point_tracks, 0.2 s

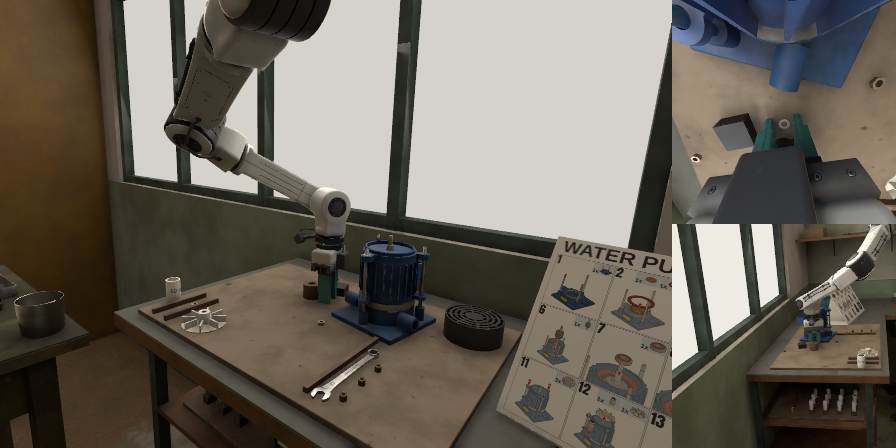R -20 175 915, -4 98 20, -38 17 -91, 26. Base. Camera 378, 4 -98 -20
0: (328.3, 247.1, 0.892)
1: (330.3, 291.7, 0.937)
2: (322.7, 298.2, 0.894)
base: (0.000, 0.000, 0.000)

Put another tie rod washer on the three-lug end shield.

0: (328.3, 248.1, 0.892)
1: (330.3, 292.5, 0.937)
2: (322.7, 299.1, 0.894)
